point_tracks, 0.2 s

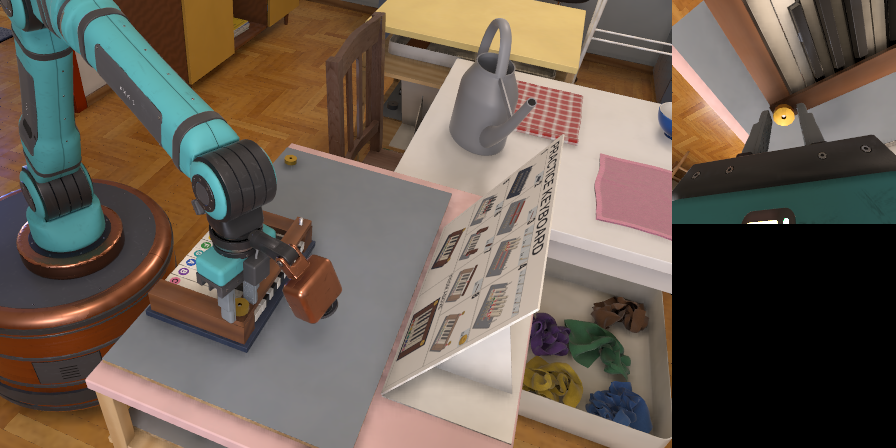R -141 117 841, -8 76 64, 57 -49 66, 36. Camera 731, 8 -76 -64
0: (236.0, 242.3, 0.764)
1: (225.4, 314.4, 0.822)
2: (251.5, 292.1, 0.859)

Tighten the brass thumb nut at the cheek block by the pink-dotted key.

0: (235.6, 242.8, 0.764)
1: (235.6, 318.0, 0.820)
2: (241.2, 289.4, 0.862)
